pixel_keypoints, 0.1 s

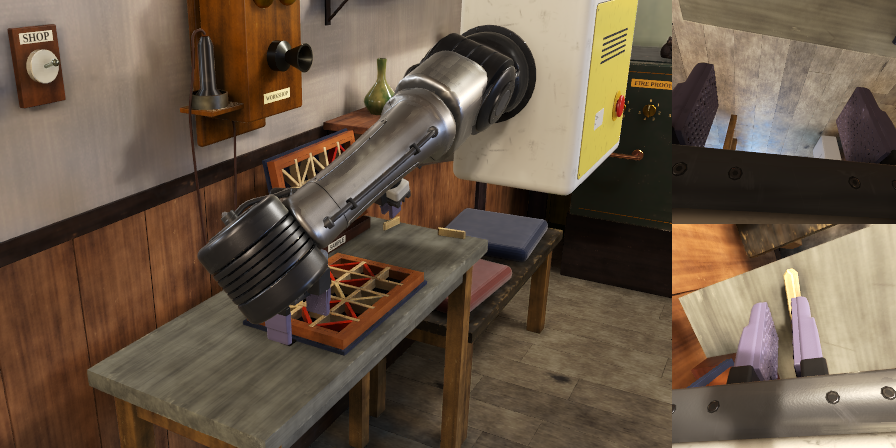R 140 -39 1863, 14 66 74, 76 41 -51, 15. L -56 146 1121, 1 93 36, 52 -31 80, 94. Camera 668, -1 -94 -35

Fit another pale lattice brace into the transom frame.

R552428504549472505562483502 L460532500
